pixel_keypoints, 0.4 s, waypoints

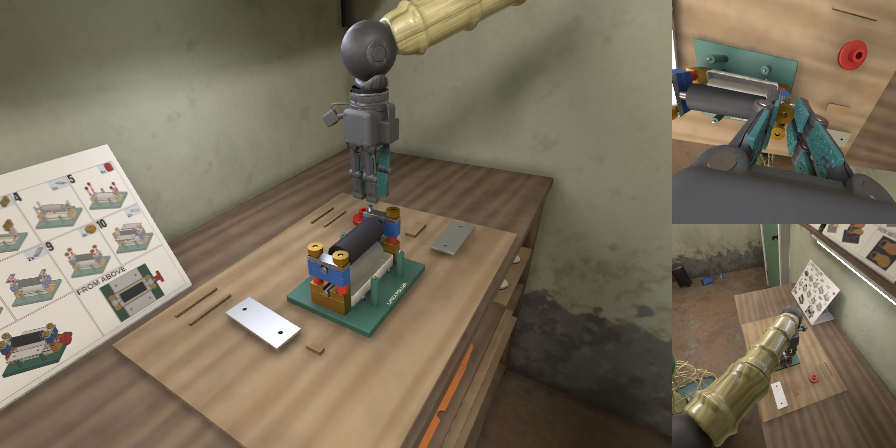R 64 -66 722, 6 87 48, 64 -40 65, 20. Base. Camera 464, -5 -87 -48

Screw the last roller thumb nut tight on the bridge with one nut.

R531349503528451506538442498 B500500500
